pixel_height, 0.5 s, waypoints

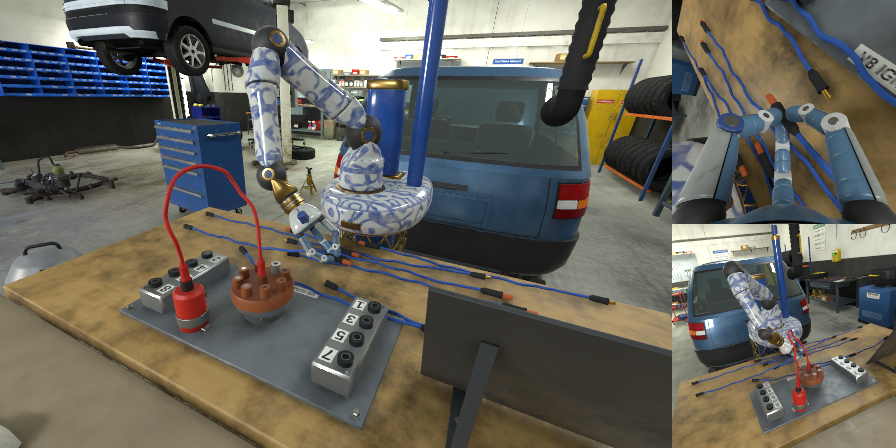R 3 372 668, 63 71 -30, -69 70 19, 8, tips 0 -11 144, 12 4 145, -12 4 145. Base. Camera 432, 1 39 92, 100 -3 0

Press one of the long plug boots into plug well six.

R291245094486480558492t500509495i484493491m516493491 B500500500
